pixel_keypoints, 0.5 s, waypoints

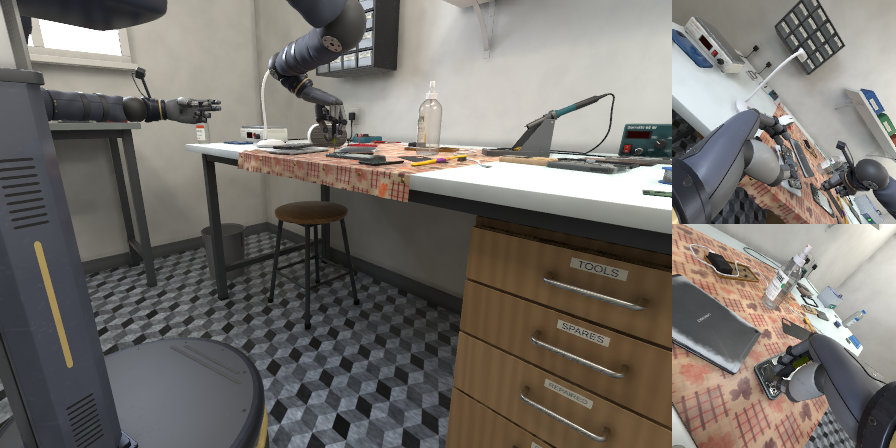R -7 -251 953, 16 95 27, 97 -11 -20, 4, tips 15 37 124, 24 55 125, 6 55 125, -10 43 56, -22 42 51. L -382 -367 1049, 97 7 -23, -24 28 -93, 35, tips 15 -22 124, 24 -72 125, 6 -72 125, -10 -40 66, -22 -39 59. Base. Camera 856, 0 -96 -29

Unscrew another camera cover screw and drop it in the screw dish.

R489299501494368500499366502t502514495i498490496m500497499r500499500l501499501 L343322500372321504380322496t500499500i500500500m500500500r500500500l500500499 B500500501
